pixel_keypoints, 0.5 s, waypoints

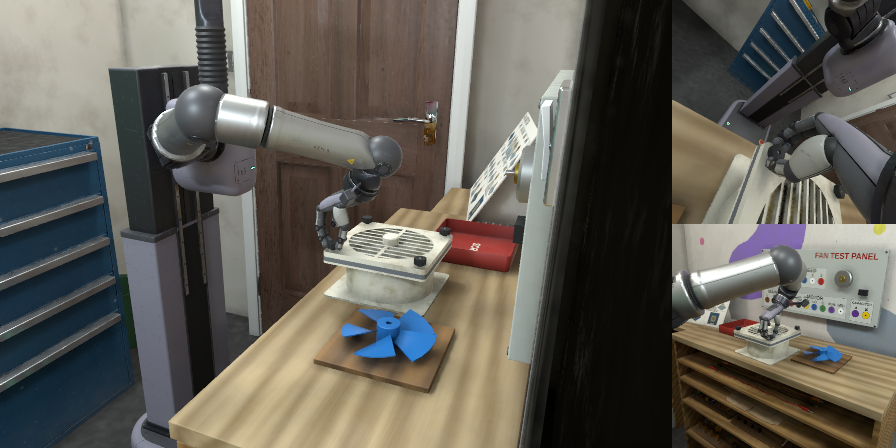R -6 35 981, -1 94 33, -75 -23 63, 15, tips 12 25 104, 20 52 105, 5 53 105, -8 36 47. Base. Camera 463, 0 -94 -33

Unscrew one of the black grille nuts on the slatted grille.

R496434501501527506492524495t499510497i499495499m500495498r500500500 B500500500
